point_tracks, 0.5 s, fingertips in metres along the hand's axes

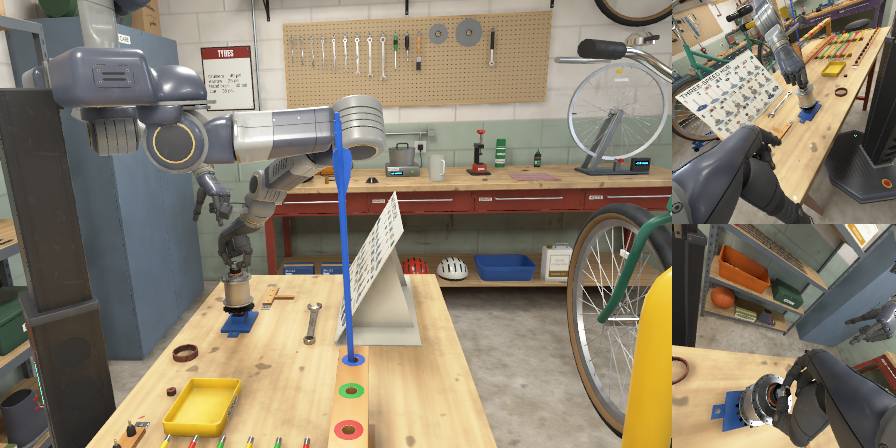R -240 108 1138, 3 97 25, -80 -12 59, 3, tips 17 33 106, 18 59 108, 6 44 64, -10 41 57, -21 40 52. L -377 -12 1396, -12 99 5, -80 -13 59, 71, tips 15 12 123, 15 -104 124, 6 -44 74, -10 -40 66, -21 -39 60. Base. Camera 1393, -3 -97 -26
0: (230.9, 219.3, 1.108)
1: (238.6, 268.5, 1.131)
2: (232.0, 266.7, 1.145)
3 thumb: (0.017, 0.033, 0.106)
4 index: (0.018, 0.059, 0.108)
5 middle: (0.006, 0.044, 0.064)
6 ring: (-0.010, 0.041, 0.057)
7 little: (-0.021, 0.040, 0.052)
10: (211.7, 178.5, 1.390)
11: (197.6, 217.1, 1.423)
12: (217.4, 220.9, 1.369)
13 thumb: (0.015, 0.012, 0.123)
14 index: (0.015, -0.104, 0.124)
15 middle: (0.006, -0.044, 0.074)
16 ring: (-0.010, -0.040, 0.066)
17 little: (-0.021, -0.039, 0.060)
base: (0.000, 0.000, 0.000)

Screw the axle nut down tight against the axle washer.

0: (230.3, 220.1, 1.105)
1: (235.0, 269.8, 1.126)
2: (234.4, 267.1, 1.145)
3 thumb: (0.019, 0.041, 0.102)
4 index: (0.020, 0.048, 0.103)
5 middle: (0.006, 0.045, 0.063)
6 ring: (-0.011, 0.043, 0.056)
7 little: (-0.022, 0.042, 0.051)
10: (211.9, 178.7, 1.389)
11: (197.8, 217.2, 1.422)
12: (217.5, 221.0, 1.369)
14 index: (0.015, -0.106, 0.124)
